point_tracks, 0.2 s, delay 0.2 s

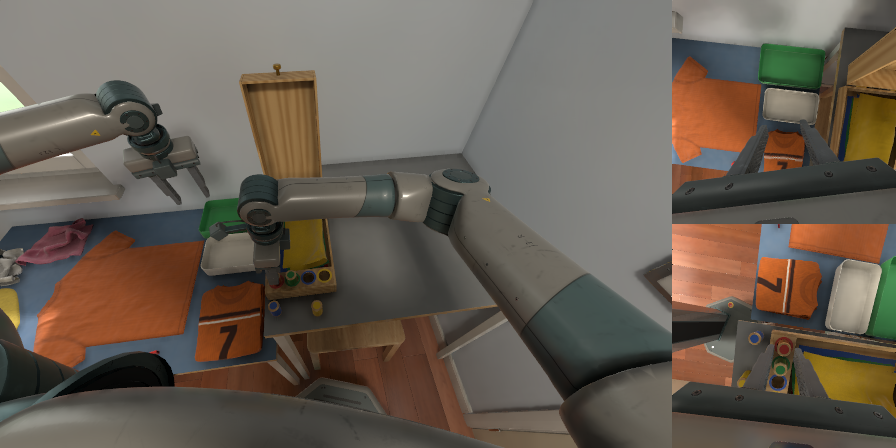R -156 120 635, -11 62 78, -14 -78 61, 37. L -380 -76 666, -7 48 88, 92 -30 24, 59. Base. Head 10 52. Camera 675, 0 -61 -79
0: (268.0, 244.4, 0.542)
1: (272.7, 281.3, 0.618)
2: (272.9, 261.0, 0.652)
10: (167.5, 162.8, 0.560)
11: (206.4, 190.0, 0.675)
12: (174.5, 198.3, 0.656)
base: (0.000, 0.000, 0.000)
head: (0.174, 0.907)

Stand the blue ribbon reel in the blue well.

0: (267.5, 245.9, 0.536)
1: (272.3, 282.9, 0.613)
2: (272.6, 262.4, 0.647)
10: (167.5, 162.8, 0.560)
11: (206.5, 190.0, 0.675)
12: (174.6, 198.3, 0.656)
base: (0.000, 0.000, 0.001)
head: (0.172, 0.907)
